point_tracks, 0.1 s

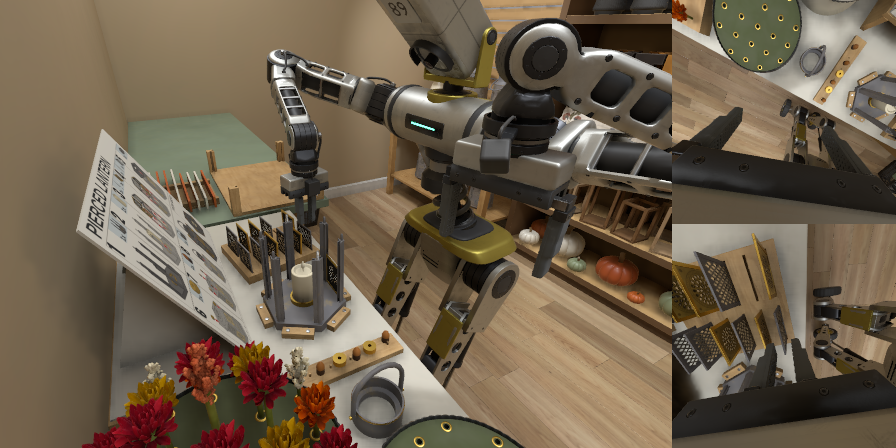R -76 -17 936, 0 88 48, 81 -28 52, 22. L 188 24 443, 0 88 48, -67 -35 66, 110. Base. Camera 546, 0 -88 -48
0: (303.4, 172.2, 0.878)
1: (298.3, 218.5, 0.925)
2: (312.1, 214.1, 0.947)
10: (512.2, 146.4, 0.385)
11: (443.3, 224.0, 0.485)
12: (545.3, 266.2, 0.400)
base: (0.000, 0.000, 0.000)

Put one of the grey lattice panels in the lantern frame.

0: (303.7, 178.6, 0.886)
1: (298.6, 224.1, 0.933)
2: (312.3, 219.6, 0.955)
10: (512.2, 146.5, 0.385)
11: (443.3, 224.1, 0.485)
12: (545.2, 266.3, 0.400)
